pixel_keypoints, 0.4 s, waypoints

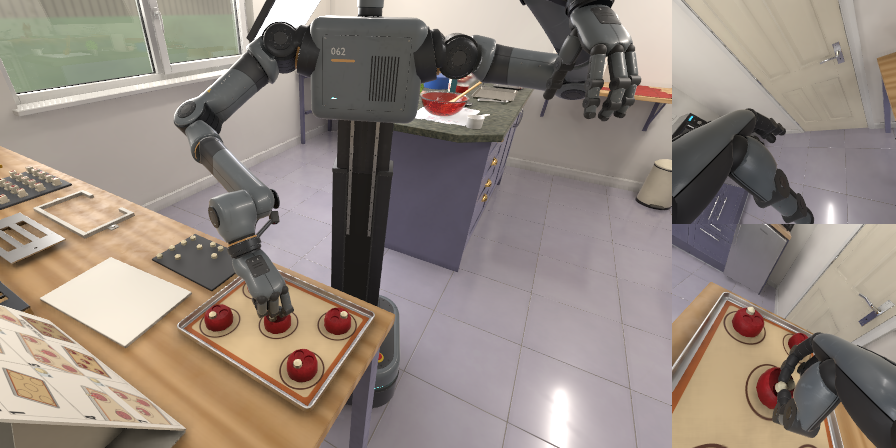R -126 180 722, -1 85 53, 61 43 -67, 2, tips 17 31 107, 25 55 109, 6 45 64, -14 43 56. L 384 -201 574, -3 85 53, -11 -53 84, 96, tips 17 13 122, 29 -106 123, 6 -107 125, -18 -107 121. Base. Camera 572, 2 -85 -53

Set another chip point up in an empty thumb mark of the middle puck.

R432563505436628502440634508t502505498i499494497m500500500r500500500 L766187500 B500500500
